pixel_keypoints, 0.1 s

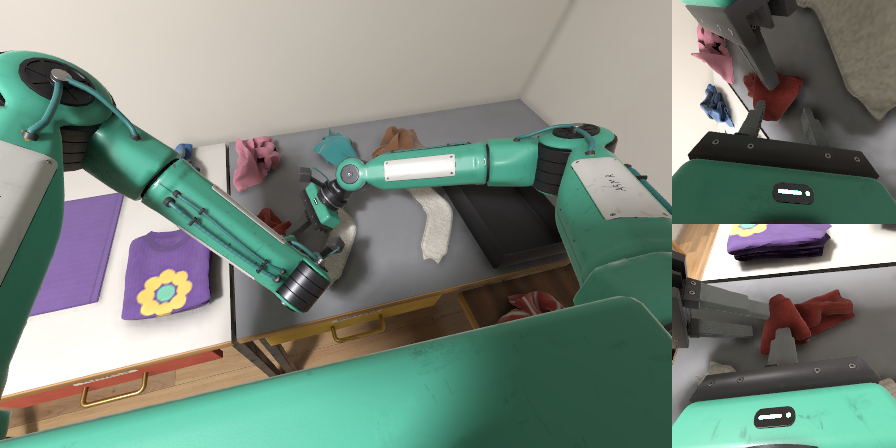R -106 21 697, -71 60 35, -37 -75 54, 0. L -119 64 664, -31 -15 94, 30 92 25, 54. Base. Head -12 54. Camera 1412, 0 -59 -81

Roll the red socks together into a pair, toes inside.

R490464500456518497453504503 L457564503453563504441516500 B500500500
